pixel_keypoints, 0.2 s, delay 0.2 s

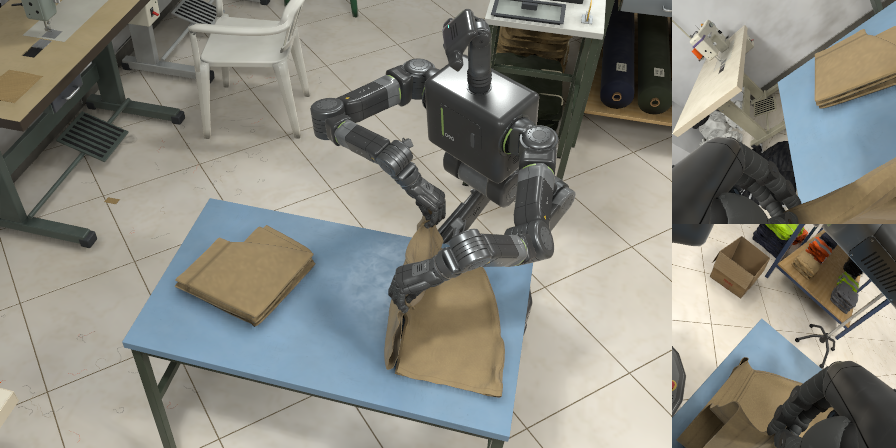R 245 -18 2009, -4 71 70, 97 19 -13, 0, tips 14 52 119, 22 57 125, 5 59 126, -13 51 122, -28 53 109. L 162 169 1694, -6 71 70, 99 12 -3, 0, tips 15 -45 122, 23 -58 126, 4 -58 126, -13 -50 122, -28 -52 110. Base. Camera 1565, -1 -72 -70

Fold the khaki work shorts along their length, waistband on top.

R610448501598496501605498501t507528482i498477488m500485492r500500500l500500500 L601572501594625501586623500t507465478i497525487m501515493r500499500l500499500 B500500500
